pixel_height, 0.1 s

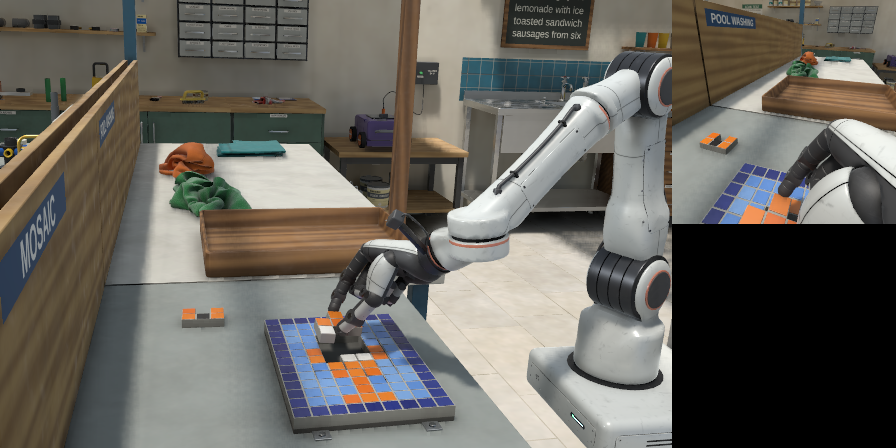R 27 469 1122, -57 82 -2, -21 -12 97, 27, tips 21 33 176, 22 99 178, 9 64 89, -14 60 80, -31 60 72. Base. Camera 549, 1 27 96, 100 -4 0

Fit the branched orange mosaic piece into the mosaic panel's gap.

R345321067500501499485t503529492i503472492m500499501r500500500l501500500
